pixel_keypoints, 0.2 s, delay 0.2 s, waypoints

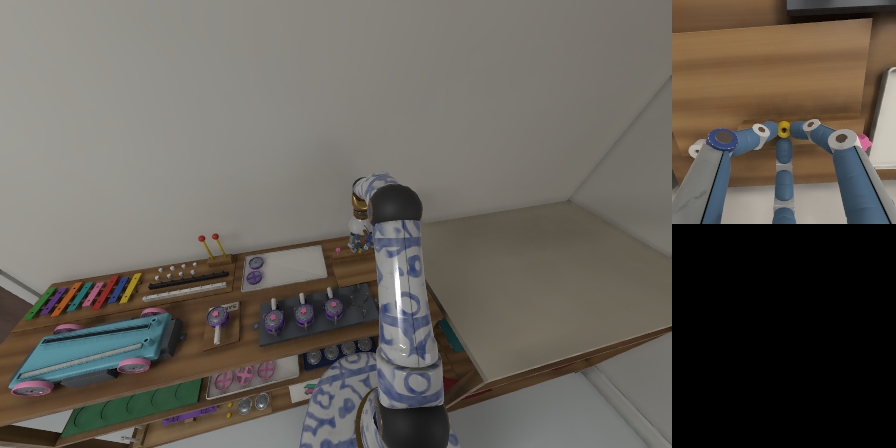R 91 92 867, 1 82 58, -94 -19 28, 11, tips 0 -15 146, 13 8 146, -9 5 144. Base. Camera 1486, 0 -75 -66

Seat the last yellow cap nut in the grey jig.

R529520457528555474523552469t500503499i497496498m500500500 B500499500
